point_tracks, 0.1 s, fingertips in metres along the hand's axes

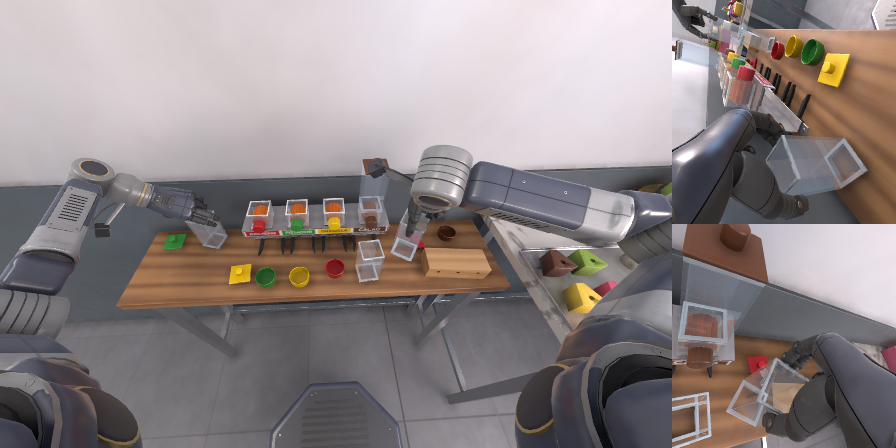R 183 -4 541, -2 66 75, 50 -64 58, 51, tips 15 13 124, 24 78 125, 7 78 125, -10 40 60, -21 39 55. L -394 -15 676, 10 23 97, -97 -17 14, 69, tips 15 -5 124, 24 -89 125, 7 -89 125, -10 -40 66, -22 -39 60. Base. Camera 1419, 0 -65 -76
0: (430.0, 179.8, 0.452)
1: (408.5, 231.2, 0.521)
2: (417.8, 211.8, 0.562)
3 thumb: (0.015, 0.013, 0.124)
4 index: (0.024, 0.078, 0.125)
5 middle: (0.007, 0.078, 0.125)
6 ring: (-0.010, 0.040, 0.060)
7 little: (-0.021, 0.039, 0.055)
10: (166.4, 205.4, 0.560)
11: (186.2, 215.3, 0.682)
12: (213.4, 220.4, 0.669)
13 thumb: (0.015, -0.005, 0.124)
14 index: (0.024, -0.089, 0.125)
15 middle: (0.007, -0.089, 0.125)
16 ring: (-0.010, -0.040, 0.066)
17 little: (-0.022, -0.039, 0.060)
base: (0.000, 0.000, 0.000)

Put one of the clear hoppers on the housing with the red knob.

0: (424.4, 160.3, 0.418)
1: (403.6, 216.4, 0.490)
2: (410.1, 200.6, 0.524)
3 thumb: (0.016, 0.033, 0.121)
4 index: (0.023, 0.068, 0.124)
5 middle: (0.006, 0.067, 0.123)
6 ring: (-0.010, 0.040, 0.058)
7 little: (-0.021, 0.039, 0.054)
10: (166.3, 205.4, 0.560)
11: (186.1, 215.3, 0.682)
12: (213.4, 220.4, 0.669)
17 little: (-0.021, -0.039, 0.060)
